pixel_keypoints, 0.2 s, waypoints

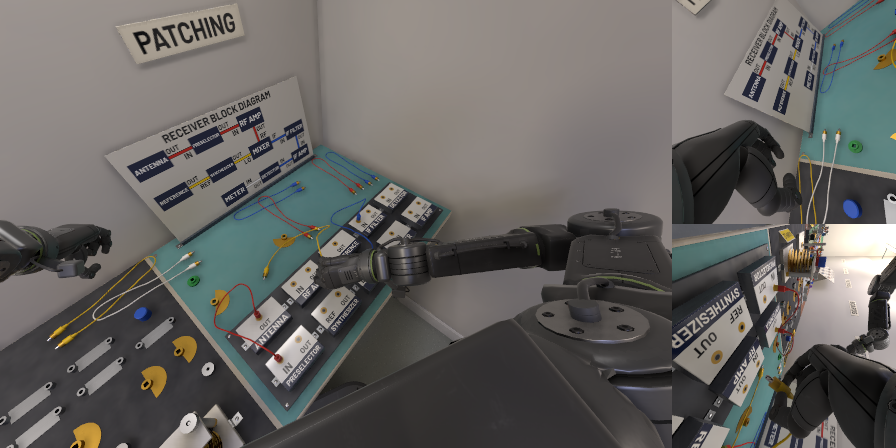R -26 100 557, -44 -11 89, -84 41 -36, 1, tips 15 29 89, 16 47 91, 5 38 52, -8 36 47, -18 35 43. L -435 69 455, -17 63 75, 11 77 -62, 12, tips 14 -22 90, 14 -57 91, 5 -37 63, -8 -33 56, -18 -32 50. Base. Head -22 51. Camera 1452, 0 -63 -78

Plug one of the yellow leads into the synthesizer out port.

R523613530497577518492581522t502511495i503487491m500500501r500500500l500499501 L223492500262567496272541504t500501500i500500500m500500501r500500499l500500500 B500500500
